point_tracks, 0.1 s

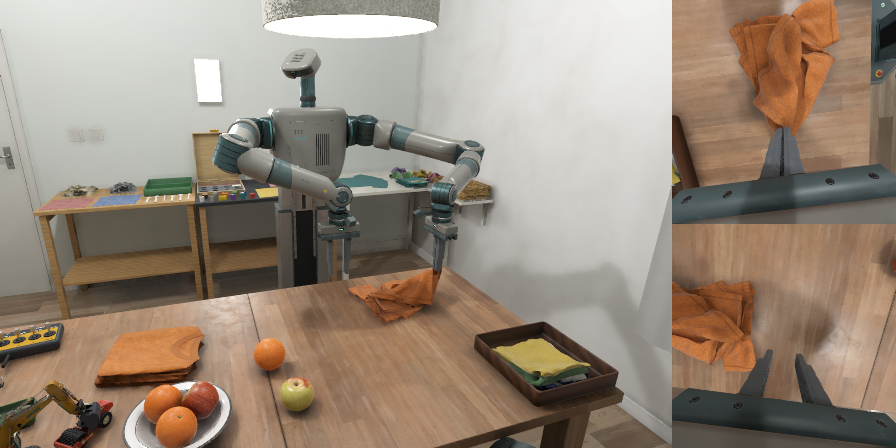R 8 153 1358, -1 95 31, -95 9 -28, 42. L 350 147 1421, 0 95 31, -33 -30 90, 2. Base. Camera 712, 0 -95 -32
0: (337.8, 235.2, 1.321)
1: (346.3, 268.3, 1.367)
2: (328.5, 270.5, 1.350)
10: (439.1, 232.7, 1.383)
11: (434.6, 264.3, 1.431)
12: (438.1, 266.8, 1.411)
base: (0.000, 0.000, 0.000)

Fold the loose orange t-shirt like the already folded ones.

0: (343.9, 239.5, 1.329)
1: (352.3, 272.2, 1.376)
2: (334.7, 274.5, 1.358)
10: (442.1, 232.8, 1.387)
11: (437.6, 264.4, 1.433)
12: (440.8, 266.6, 1.415)
